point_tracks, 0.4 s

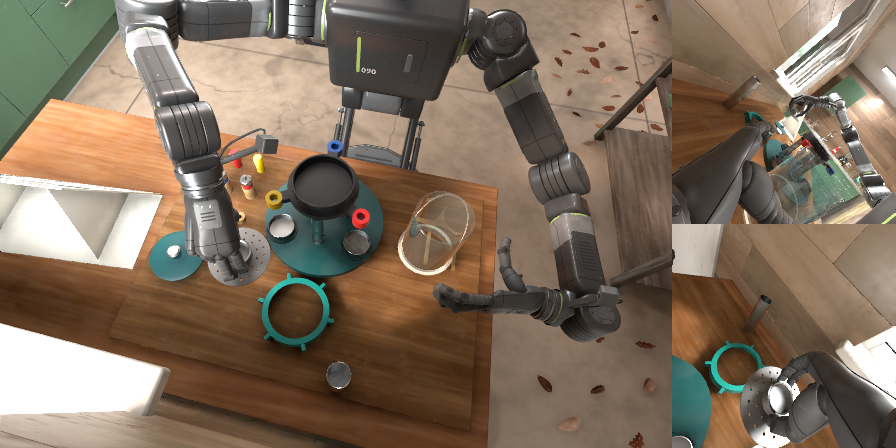R -170 50 617, -2 44 90, 19 88 -43, 41, tips 15 17 124, 24 72 126, 6 72 125, -10 42 56, -22 42 51. L 245 64 659, -55 -75 37, 83 -49 26, 96, tips 15 35 107, 21 -129 108, 4 -129 109, -13 -130 106, -31 -124 84. Base. Camera 755, 1 -45 -89
0: (216.9, 220.8, 0.509)
1: (234.6, 236.4, 0.630)
2: (237.0, 268.9, 0.604)
3: (0.015, 0.017, 0.124)
4: (0.024, 0.072, 0.126)
5: (0.006, 0.072, 0.125)
6: (-0.010, 0.042, 0.056)
7: (-0.022, 0.042, 0.051)
10: (517.2, 312.9, 0.614)
11: (491.4, 242.0, 0.674)
12: (444.8, 274.7, 0.644)
13: (0.015, 0.035, 0.107)
14: (0.021, -0.129, 0.108)
15: (0.004, -0.129, 0.109)
16: (-0.013, -0.130, 0.106)
17: (-0.031, -0.124, 0.084)
base: (0.000, 0.000, 0.000)

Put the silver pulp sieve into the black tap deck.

0: (266.4, 159.5, 0.497)
1: (275.5, 190.6, 0.614)
2: (278.8, 214.2, 0.595)
3: (0.015, 0.032, 0.121)
4: (0.023, 0.065, 0.124)
5: (0.006, 0.064, 0.123)
6: (-0.011, 0.042, 0.056)
7: (-0.021, 0.041, 0.051)
10: (517.2, 313.0, 0.614)
11: (491.4, 242.1, 0.674)
12: (444.8, 274.7, 0.643)
14: (0.021, -0.128, 0.109)
15: (0.004, -0.128, 0.110)
17: (-0.031, -0.124, 0.085)
